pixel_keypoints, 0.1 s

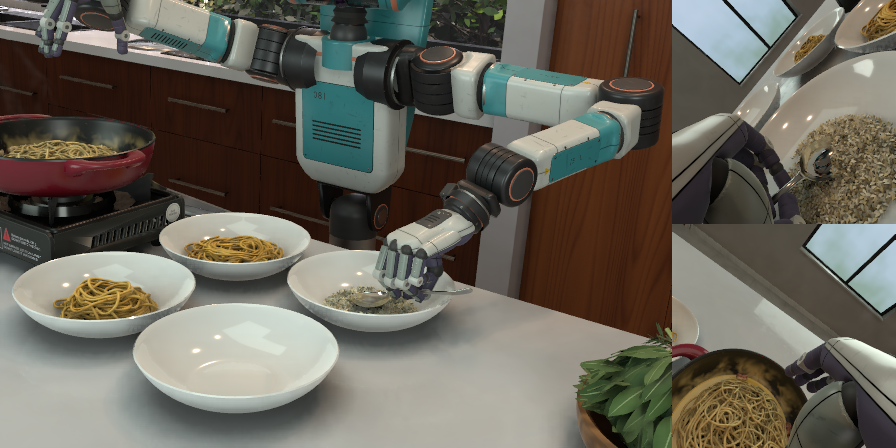R -373 -265 1290, -5 95 32, -71 19 -68, 93, tips 15 -10 122, 21 103 119, 4 105 123, -13 105 119, -28 101 98. L 82 102 1132, -23 96 14, 84 13 52, 0, tips 18 -32 104, 20 -49 107, 5 -30 90, -9 -33 101, -18 -32 71. Camera 490, 5 -95 -32

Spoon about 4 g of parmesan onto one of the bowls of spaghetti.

R249126498285234498218240498 L576483493566612505555613504t499499499i501504498m499495507r501504495l500500500
